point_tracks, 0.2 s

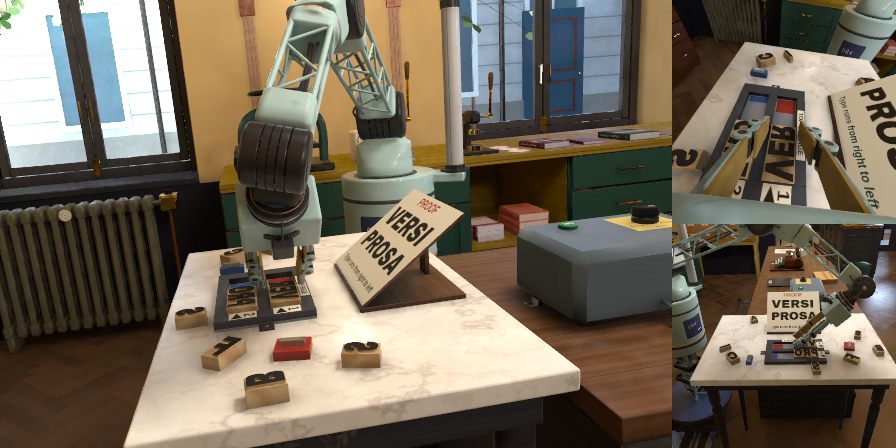R -100 89 1000, -7 51 85, 98 -12 15, 59. Base. Camera 356, -8 -97 -23
0: (278.5, 239.6, 0.897)
1: (258.0, 274.7, 0.994)
2: (301.2, 269.2, 1.006)
base: (0.000, 0.000, 0.000)

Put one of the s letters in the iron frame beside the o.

0: (269.4, 218.4, 0.887)
1: (249.6, 258.7, 0.981)
2: (293.4, 253.1, 0.993)
